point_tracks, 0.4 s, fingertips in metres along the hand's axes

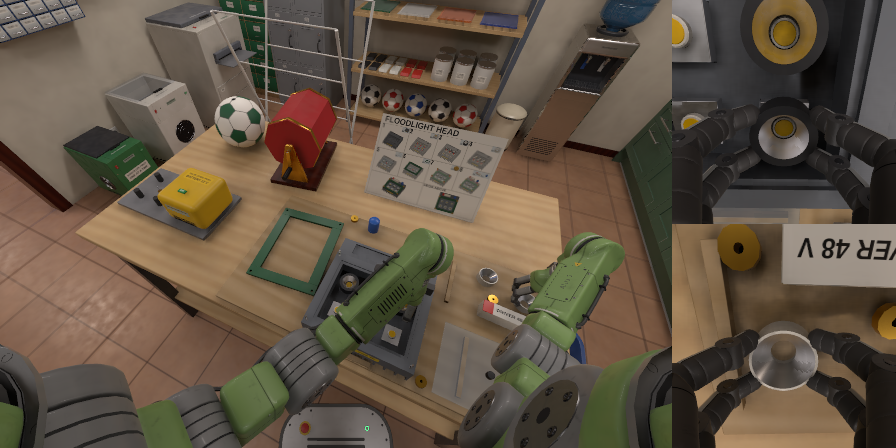R 550 220 781, 0 62 78, -91 -32 25, 35, tips 19 -25 146, 18 26 146, -18 25 146, -18 -26 146. L 176 209 724, 0 62 79, 42 -71 56, 36, tips 19 26 146, 18 -26 146, -18 -26 146, -18 25 146. Base. Head 0 52. Camera 789, 0 -62 -79
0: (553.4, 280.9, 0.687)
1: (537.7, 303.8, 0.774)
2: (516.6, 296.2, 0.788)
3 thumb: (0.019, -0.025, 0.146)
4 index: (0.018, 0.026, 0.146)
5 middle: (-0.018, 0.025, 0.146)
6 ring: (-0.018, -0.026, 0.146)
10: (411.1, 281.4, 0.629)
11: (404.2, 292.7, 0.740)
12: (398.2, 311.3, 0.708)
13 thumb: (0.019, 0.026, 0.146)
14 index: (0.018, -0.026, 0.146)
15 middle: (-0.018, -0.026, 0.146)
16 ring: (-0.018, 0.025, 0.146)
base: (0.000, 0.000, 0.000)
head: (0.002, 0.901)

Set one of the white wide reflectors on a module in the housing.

0: (555.0, 279.8, 0.682)
1: (536.2, 301.9, 0.771)
2: (520.5, 296.3, 0.781)
3 thumb: (0.018, -0.022, 0.145)
4 index: (0.018, 0.018, 0.144)
5 middle: (-0.018, 0.020, 0.145)
6 ring: (-0.018, -0.018, 0.144)
10: (411.1, 281.4, 0.629)
11: (403.5, 295.1, 0.735)
12: (399.1, 308.7, 0.712)
13 thumb: (0.018, 0.019, 0.144)
14 index: (0.018, -0.015, 0.143)
15 middle: (-0.018, -0.017, 0.143)
16 ring: (-0.018, 0.015, 0.143)
